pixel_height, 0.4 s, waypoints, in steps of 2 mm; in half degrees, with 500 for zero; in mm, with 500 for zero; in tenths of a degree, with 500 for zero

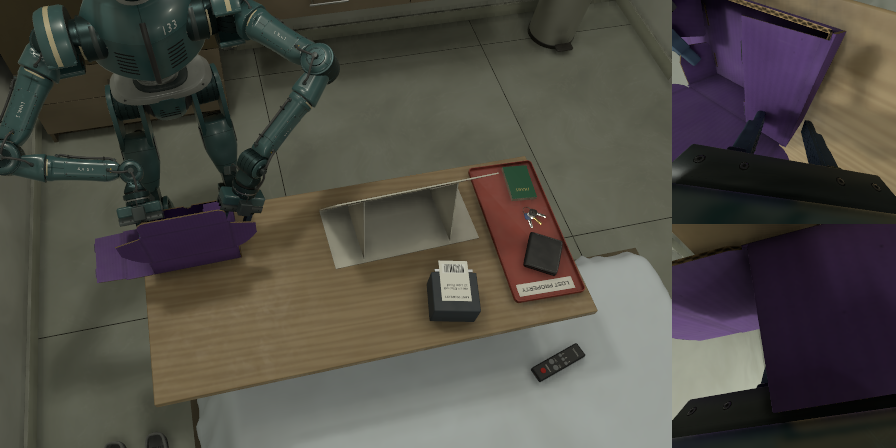R -441 1432 745, 23 53 -82, 96 0 27, 2. L -223 1404 795, -31 85 -42, 88 42 21, 52. Base. Camera 2283, 3 86 50, 100 -4 0

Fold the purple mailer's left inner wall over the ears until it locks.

R149249422499499500498 L230233429497496483500 B500500500
